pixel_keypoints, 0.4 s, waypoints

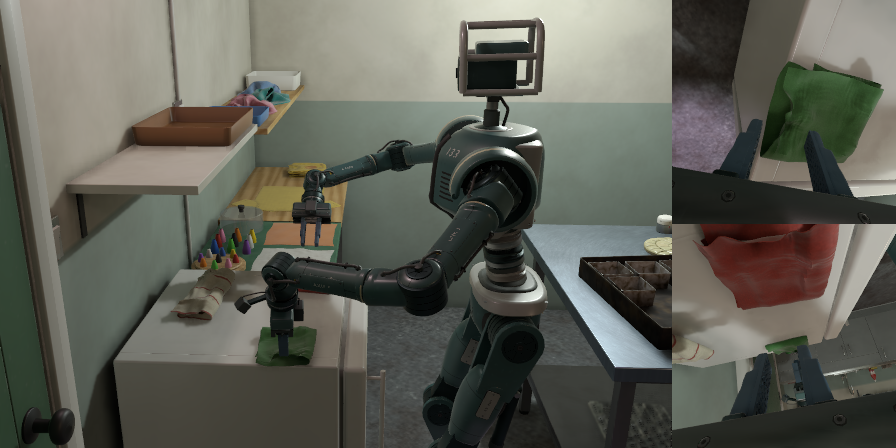R -75 50 1878, -5 85 -52, 100 2 -6, 28. L -115 261 1458, -1 80 60, -4 -60 80, 44. Base. Camera 773, 0 -95 -32

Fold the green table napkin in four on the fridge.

R476472500 L446612538449674517446695511 B500500500
